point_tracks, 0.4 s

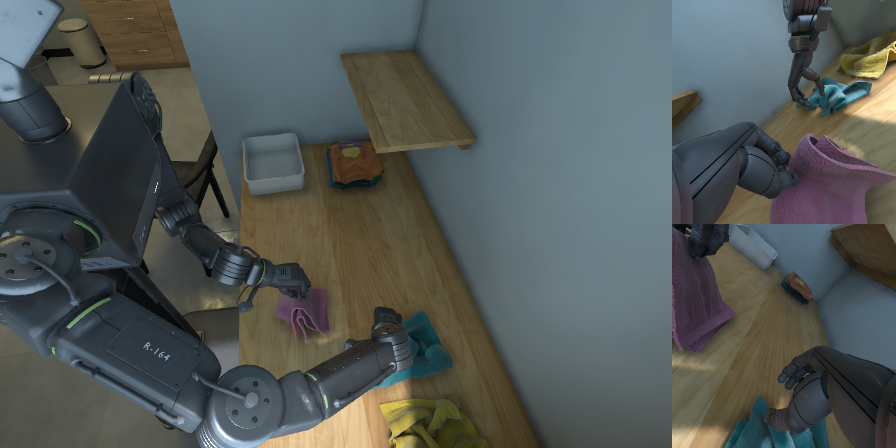R 102 262 806, -2 62 78, 15 -77 62, 34, tips 13 16 104, 18 63 105, 3 63 105, -10 63 102, -23 64 92. L -90 174 820, 18 58 79, -96 27 2, 2, tips 14 -29 105, 19 -46 106, 5 -43 106, -11 -38 102, -23 -40 92. Base. Camera 864, 2 -62 -78
0: (382.9, 309.2, 0.712)
1: (375.6, 340.5, 0.789)
2: (377.2, 319.2, 0.822)
3: (0.013, 0.016, 0.104)
4: (0.018, 0.063, 0.105)
5: (0.003, 0.063, 0.105)
6: (-0.010, 0.063, 0.102)
7: (-0.023, 0.064, 0.092)
10: (284.6, 270.4, 0.725)
11: (294.8, 294.1, 0.821)
12: (303.4, 291.7, 0.820)
13: (0.014, -0.029, 0.105)
14: (0.019, -0.046, 0.106)
15: (0.005, -0.043, 0.106)
16: (-0.011, -0.038, 0.102)
17: (-0.023, -0.040, 0.092)
base: (0.000, 0.000, 0.000)

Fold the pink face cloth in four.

0: (383.0, 309.2, 0.712)
1: (375.7, 340.5, 0.789)
2: (377.2, 319.3, 0.822)
3: (0.013, 0.017, 0.105)
4: (0.018, 0.062, 0.106)
5: (0.003, 0.062, 0.104)
10: (283.6, 268.4, 0.718)
11: (295.4, 292.0, 0.813)
12: (303.1, 289.8, 0.813)
13: (0.018, -0.065, 0.085)
14: (0.016, -0.022, 0.095)
15: (0.004, -0.032, 0.100)
16: (-0.010, -0.039, 0.102)
